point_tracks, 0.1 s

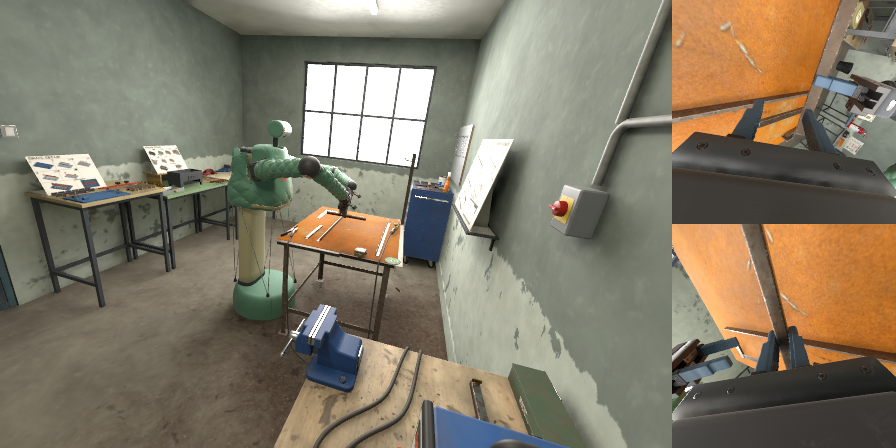R 69 -65 2102, 8 61 79, -28 78 -56, 15. L 74 -132 2215, -26 87 -43, -13 -47 -87, 55. Base. Camera 736, 9 -94 -32
0: (343.2, 203.8, 2.007)
1: (344.8, 212.6, 2.112)
2: (343.6, 216.1, 2.092)
10: (348.0, 193.9, 2.266)
11: (343.9, 203.8, 2.182)
12: (344.8, 208.8, 2.247)
base: (0.000, 0.000, 0.000)

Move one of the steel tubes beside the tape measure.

0: (348.2, 204.7, 1.976)
1: (348.7, 216.2, 2.067)
2: (348.0, 218.0, 2.054)
10: (346.3, 193.0, 2.271)
11: (342.2, 202.9, 2.187)
12: (343.1, 207.8, 2.252)
